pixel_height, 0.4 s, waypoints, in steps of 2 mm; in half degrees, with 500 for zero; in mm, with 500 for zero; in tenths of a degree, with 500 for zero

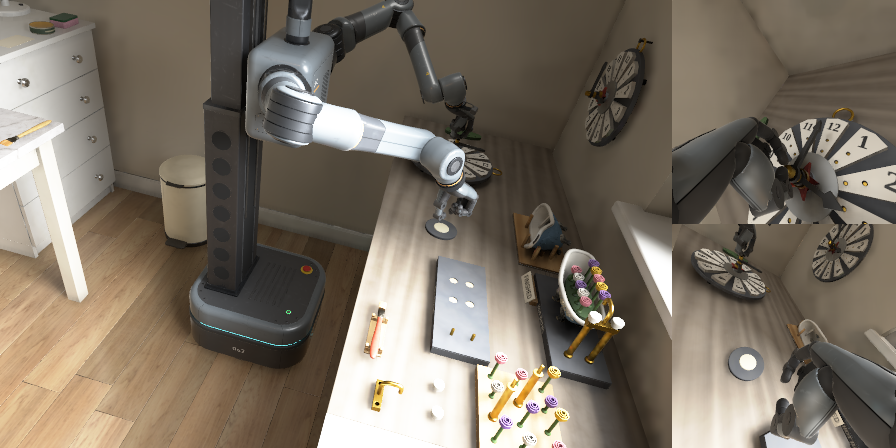R 380 653 951, 0 100 -1, 85 0 52, 11, tips 17 27 108, 26 65 109, 6 44 74, -13 40 67. L 513 665 1439, 0 100 0, -71 0 -71, 0, tips 17 -38 106, 25 -55 107, 6 -44 72, -13 -40 64. Base. Camera 1530, 9 60 80, 99 -15 0

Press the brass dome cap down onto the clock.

R446216439500500500501t500499500i500500500m500500500r500500500 L456138432500500500510t500511502i501490502m500500502r500500502
